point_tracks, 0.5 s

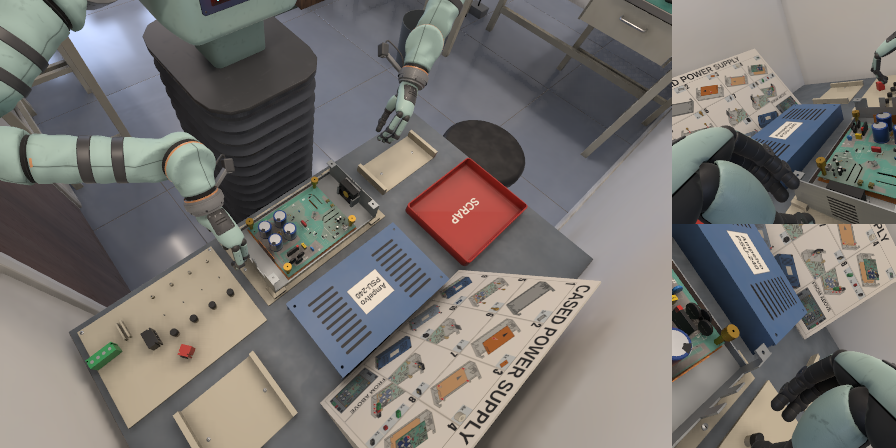R -203 57 674, -20 56 80, 68 67 -30, 27, tips 13 20 104, 17 59 105, 3 60 105. L 103 -207 782, -52 59 61, -16 -78 61, 20, tips 13 -23 104, 18 -56 105, 4 -55 106. Base. Camera 731, 8 -47 -88
0: (228.1, 216.4, 0.578)
1: (223.9, 243.7, 0.681)
2: (238.1, 260.4, 0.667)
3: (0.013, 0.020, 0.104)
4: (0.017, 0.059, 0.105)
5: (0.003, 0.060, 0.105)
10: (415.8, 87.2, 0.708)
11: (378.4, 126.0, 0.794)
12: (382.6, 136.9, 0.770)
13: (0.013, -0.023, 0.104)
14: (0.018, -0.056, 0.105)
15: (0.004, -0.055, 0.106)
base: (0.000, 0.000, 0.000)

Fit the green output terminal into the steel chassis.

0: (163.8, 255.3, 0.540)
1: (164.4, 280.5, 0.638)
2: (179.3, 300.2, 0.623)
3: (0.013, 0.018, 0.105)
4: (0.017, 0.061, 0.106)
5: (0.003, 0.061, 0.105)
10: (415.6, 87.2, 0.708)
11: (378.3, 126.1, 0.794)
12: (382.5, 136.9, 0.770)
13: (0.012, -0.022, 0.105)
15: (0.004, -0.056, 0.106)
